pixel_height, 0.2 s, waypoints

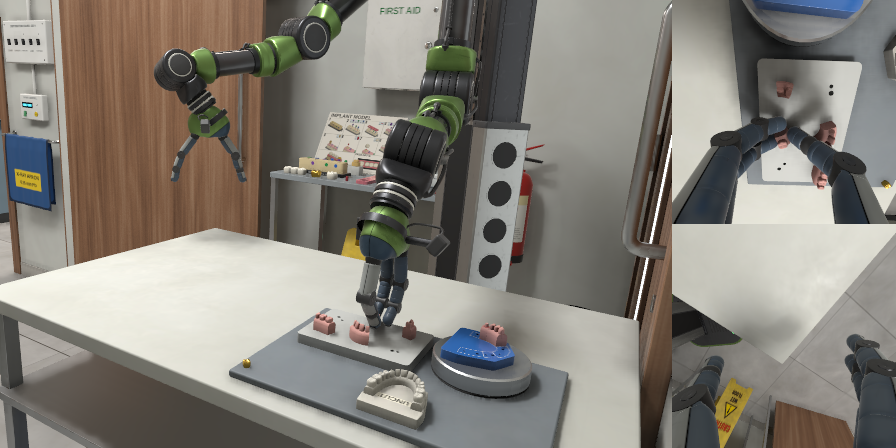R -277 185 1181, 0 100 0, -98 0 -22, 126, tips 0 -75 146, 12 74 147, -12 74 147. L 77 288 680, 0 100 0, -53 0 -85, 5, tips 0 12 146, 12 -6 146, -12 -13 147. Base. Camera 334, 1 23 97, 100 -6 0

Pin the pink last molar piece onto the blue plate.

R208174148500500500500 L380294076500512500495t500497499i500500500m500505498 B500500499
